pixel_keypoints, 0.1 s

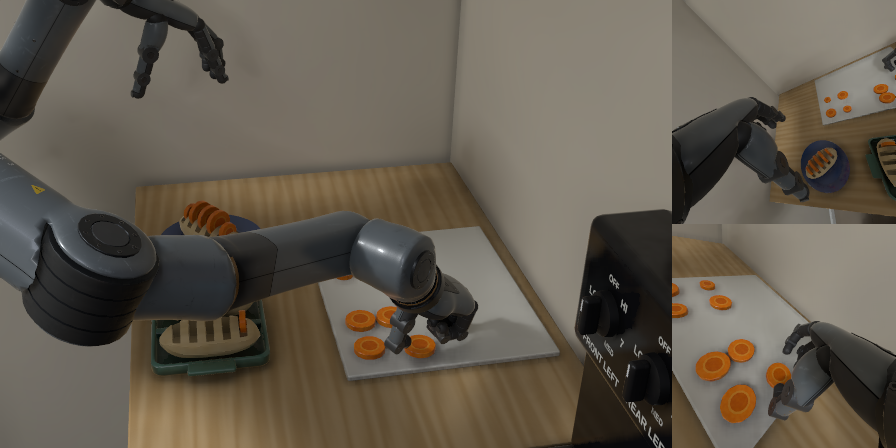R 112 146 1174, -15 75 64, 82 -27 51, 30, tips 17 14 108, 27 78 109, 6 44 75, -13 40 67. L -213 -196 1245, 0 87 50, -83 28 -48, 96, tips 17 13 122, 29 -106 123, 6 -107 125, -18 -107 121. Base. Camera 1637, 0 -87 -50

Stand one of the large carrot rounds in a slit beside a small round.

R606574502569685501601664503t500500501i500500500m500500500r500500500 B500500500
